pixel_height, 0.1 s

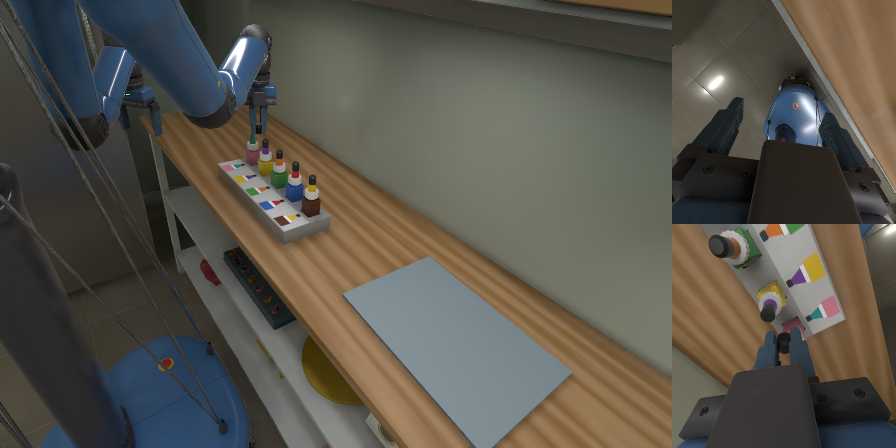R -184 386 988, 0 100 0, -96 0 -29, 17. L -541 439 1042, 0 100 4, 98 1 -19, 94. Base. Camera 555, 6 57 82, 100 -10 0

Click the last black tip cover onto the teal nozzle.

R253125161501500500490 L141127116 B500500500
